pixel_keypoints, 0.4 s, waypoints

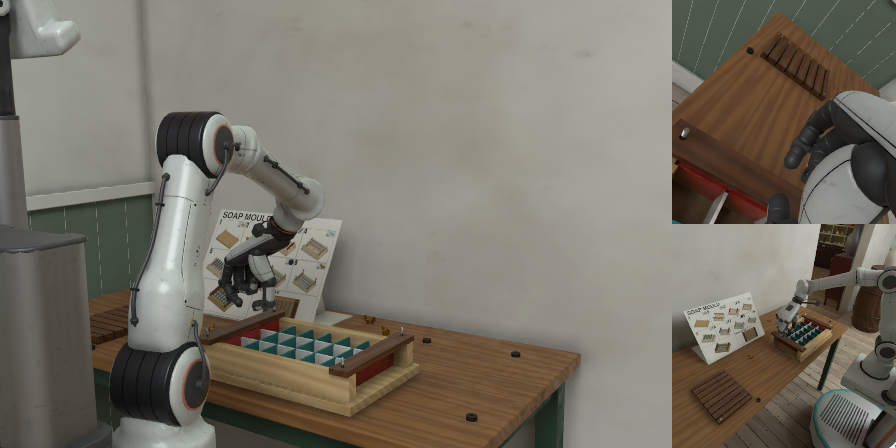R -191 188 1618, 0 99 16, -80 -10 60, 17, tips 24 40 155, 24 96 156, 9 62 105, -14 57 93, -30 56 84. Base. Camera 558, -2 -99 -16

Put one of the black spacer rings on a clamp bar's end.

R441540509446621508439617509t500503499i501494499m500500497r500500497l500500498 B500500500
